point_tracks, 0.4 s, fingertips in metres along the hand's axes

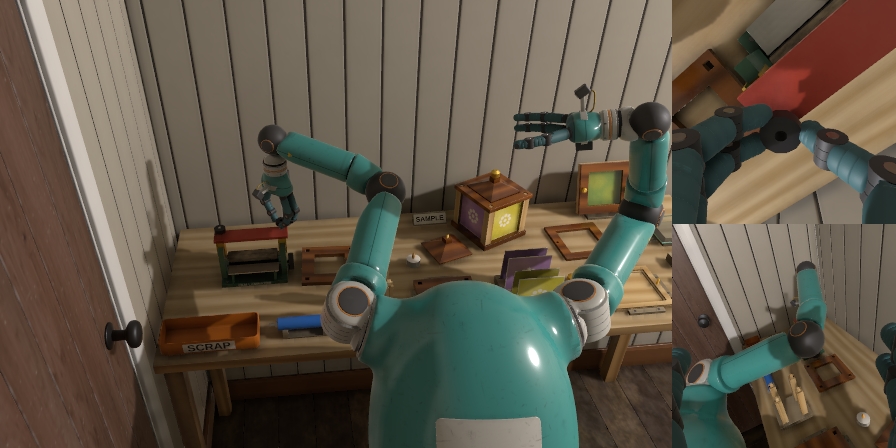R 373 -183 1248, -95 5 30, 25 -43 87, 126, tips 0 -75 146, 12 74 147, -12 74 147. L -147 -12 1620, 2 81 59, -79 -35 51, 18, tips 0 18 145, 12 -16 146, -12 -19 147. Base. Camera 1878, -3 -81 -58
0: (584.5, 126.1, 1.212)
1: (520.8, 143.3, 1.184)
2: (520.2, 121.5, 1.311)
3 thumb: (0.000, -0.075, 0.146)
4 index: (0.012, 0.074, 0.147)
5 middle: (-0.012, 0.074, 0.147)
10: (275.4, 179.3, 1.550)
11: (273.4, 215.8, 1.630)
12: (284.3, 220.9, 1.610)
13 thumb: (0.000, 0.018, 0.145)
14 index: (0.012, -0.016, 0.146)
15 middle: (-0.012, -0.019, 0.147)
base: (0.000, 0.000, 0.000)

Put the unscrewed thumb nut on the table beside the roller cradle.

0: (584.7, 126.1, 1.212)
1: (520.9, 143.3, 1.184)
2: (520.4, 121.5, 1.311)
10: (275.0, 174.8, 1.540)
11: (275.5, 212.5, 1.617)
12: (281.7, 216.0, 1.604)
13 thumb: (0.000, 0.006, 0.140)
14 index: (0.012, -0.007, 0.143)
15 middle: (-0.012, -0.011, 0.144)
